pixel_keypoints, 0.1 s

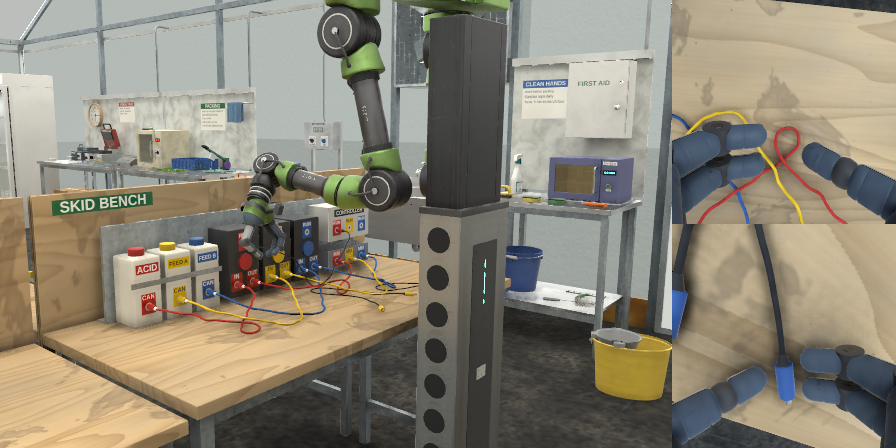R 457 201 2163, 3 95 31, 3 -31 95, 23, tips 0 -21 130, 12 19 130, -12 20 131. L -178 86 1630, 19 98 -1, -66 12 -74, 24, tips 0 21 130, 12 -20 130, -12 -20 130. Base. Camera 546, 0 -99 -16

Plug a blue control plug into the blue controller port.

R634539501634591503631586498t500504500i500496500m500496500 L421480500425551502435547498t500500500i500500500m500500501
